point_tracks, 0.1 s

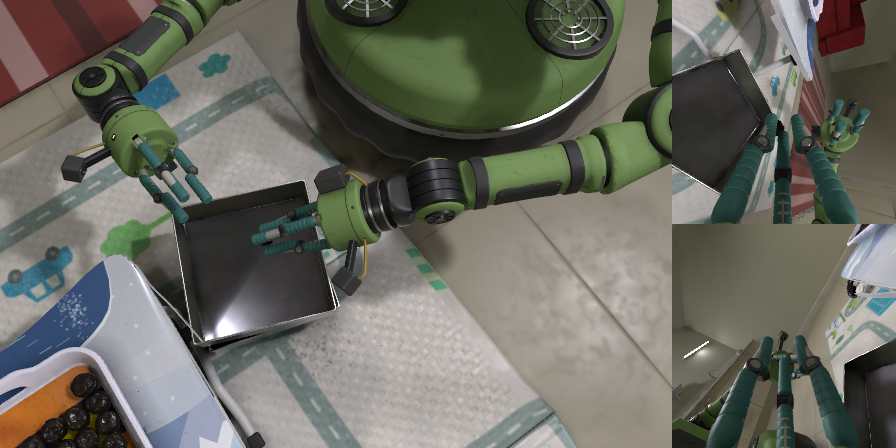R -183 -29 709, 62 66 -42, -57 75 34, 29. L -90 19 760, -91 26 34, -36 -5 -93, 20. Camera 1009, 1 -29 -96
0: (139.5, 140.4, 0.759)
1: (196.3, 183.6, 0.701)
2: (177.2, 214.3, 0.718)
10: (349.9, 213.7, 0.720)
11: (259.4, 237.0, 0.742)
12: (273.7, 237.9, 0.779)

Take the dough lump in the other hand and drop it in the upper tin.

0: (139.5, 140.5, 0.759)
1: (196.3, 183.7, 0.701)
2: (177.2, 214.3, 0.718)
10: (336.1, 203.0, 0.730)
11: (257.6, 232.1, 0.777)
12: (276.7, 232.3, 0.810)
